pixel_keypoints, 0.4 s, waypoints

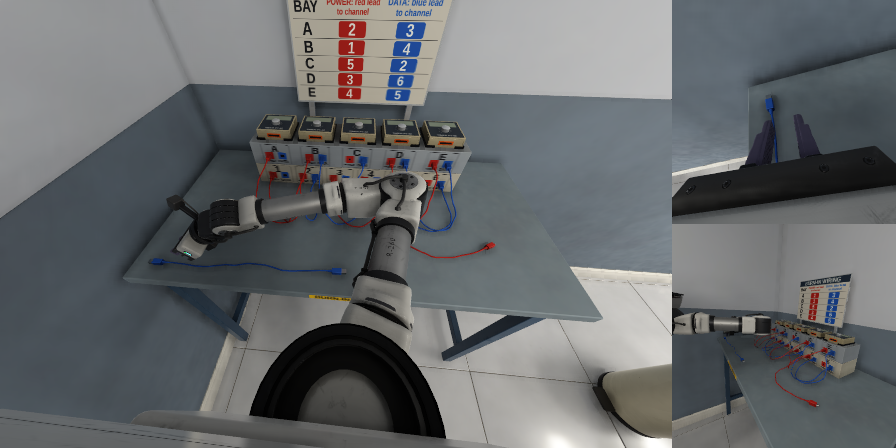R -405 55 585, -80 31 52, 12 -76 64, 28. Base. Head 5 50. Camera 543, 0 -64 -77

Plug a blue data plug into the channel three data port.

R340523515314557504323534504 B500500500
